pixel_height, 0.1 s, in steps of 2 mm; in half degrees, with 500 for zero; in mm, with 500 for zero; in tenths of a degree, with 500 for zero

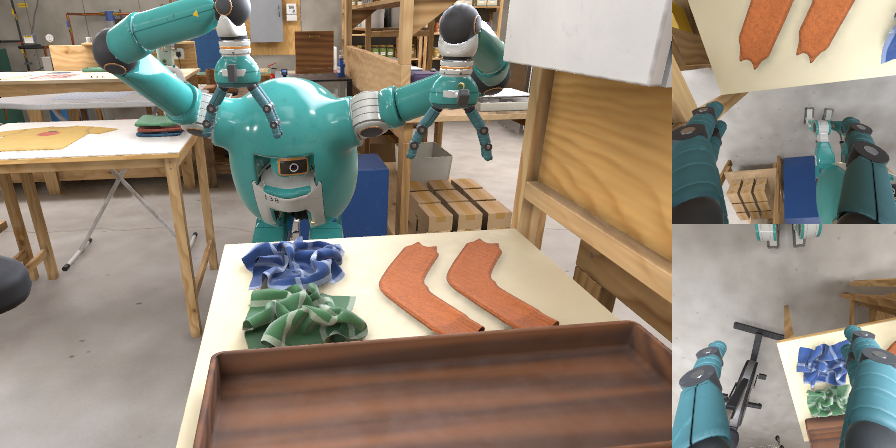R -197 206 997, 0 100 0, 100 0 -6, 126, tips 0 -75 146, 12 74 147, -12 74 147. L 224 243 942, 0 100 0, -100 0 6, 126, tips 0 75 145, 12 -74 147, -12 -74 147. Base. Camera 1219, 0 39 92, 100 1 0

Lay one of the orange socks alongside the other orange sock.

Rt500505500i500495500m500495500 Lt500495500i500505500m500505500
